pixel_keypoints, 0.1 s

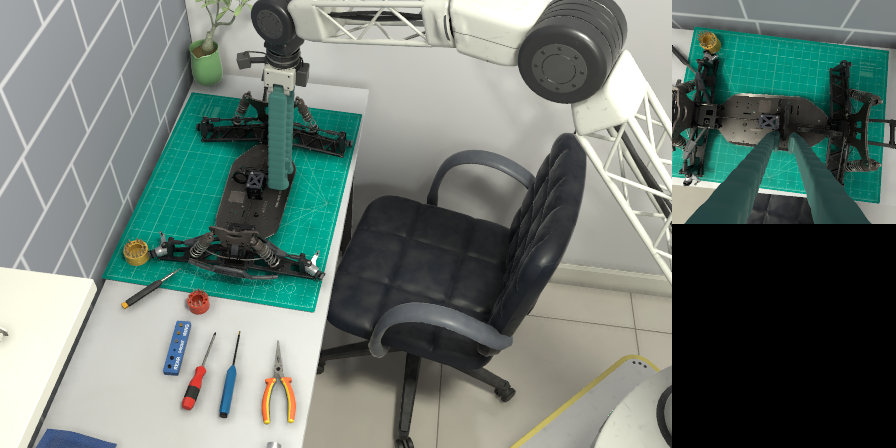R -124 -117 1605, -8 64 77, 17 -75 64, 22. Camera 1958, 1 -65 -76

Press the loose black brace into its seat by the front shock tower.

R445362501
